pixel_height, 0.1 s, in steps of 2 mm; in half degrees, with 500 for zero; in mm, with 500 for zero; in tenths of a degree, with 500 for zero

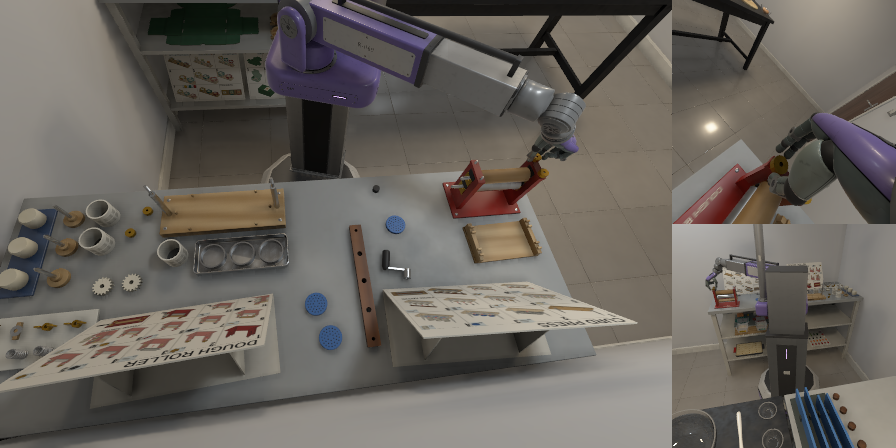R 610 668 551, 0 100 -1, 94 0 34, 29, tips 14 25 122, 24 69 123, 7 69 123, -8 31 78, -18 32 70. Base. Camera 1705, 6 90 43, 100 -7 0

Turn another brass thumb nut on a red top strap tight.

R537155519500500500499t500502500i500500500m500499500r500500500l500501501 B500500500
